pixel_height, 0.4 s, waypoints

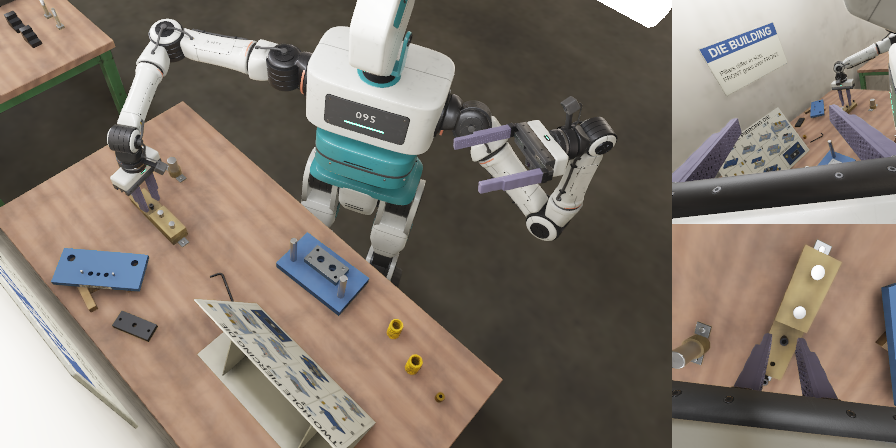R -431 1227 832, 0 100 0, -50 0 -87, 35. L 328 793 660, -97 15 -21, -17 22 96, 128. Base. Camera 1283, 6 84 54, 100 -7 0

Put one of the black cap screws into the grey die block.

R149203044500500500465 L471163491 B500500500
